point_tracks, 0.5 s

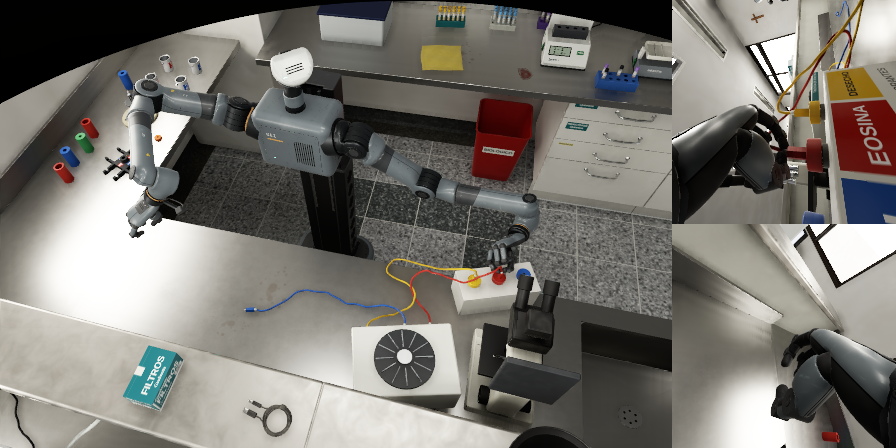R -610 14 1541, -16 40 90, -80 49 -36, 15, tips 17 24 108, 26 68 109, 6 44 75, -13 40 67. L 522 154 1494, -6 95 -29, 90 18 41, 0, tips 15 -39 107, 25 -56 110, 6 -45 64, -14 -43 57. Base. Camera 1520, -7 -57 -82
0: (138.5, 211.5, 1.433)
1: (151.5, 224.5, 1.547)
2: (141.3, 229.9, 1.535)
3: (0.017, 0.024, 0.108)
4: (0.026, 0.068, 0.109)
5: (0.006, 0.044, 0.075)
6: (-0.013, 0.040, 0.067)
10: (499.8, 235.4, 1.529)
11: (504.0, 272.7, 1.498)
12: (499.1, 271.8, 1.490)
13: (0.015, -0.039, 0.107)
14: (0.025, -0.056, 0.110)
15: (0.006, -0.045, 0.064)
16: (-0.014, -0.043, 0.057)
base: (0.000, 0.000, 0.000)

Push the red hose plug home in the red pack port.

0: (139.9, 211.9, 1.430)
1: (152.7, 224.9, 1.545)
2: (142.4, 230.2, 1.532)
3: (0.017, 0.024, 0.107)
5: (0.006, 0.044, 0.074)
6: (-0.013, 0.040, 0.066)
10: (499.5, 236.1, 1.529)
11: (503.9, 273.4, 1.497)
12: (499.0, 272.5, 1.489)
13: (0.019, -0.052, 0.099)
14: (0.023, -0.037, 0.098)
15: (0.006, -0.045, 0.063)
16: (-0.013, -0.043, 0.057)
base: (0.000, 0.000, 0.001)
